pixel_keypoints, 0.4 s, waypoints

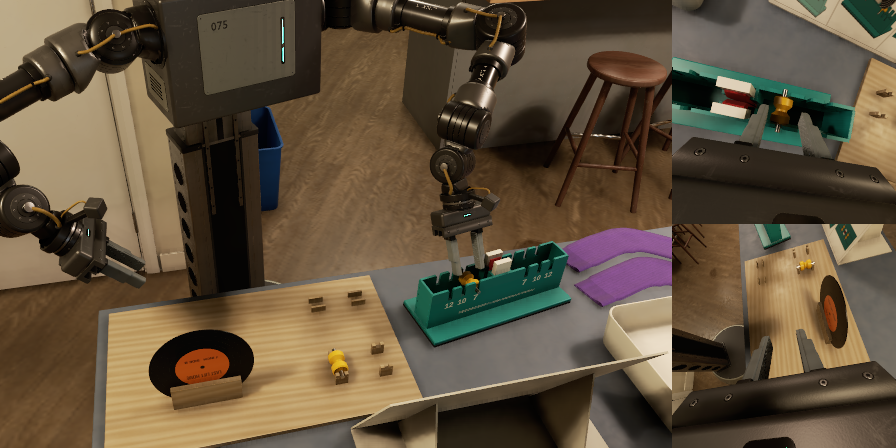R -333 80 1070, 66 47 59, 25 59 -76, 34. L 264 84 1285, 18 97 17, -91 23 -34, 43. Base. Camera 956, 3 -79 -61

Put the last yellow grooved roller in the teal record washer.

R236521500301554500301586500 L593464470588559470616549469 B500500500
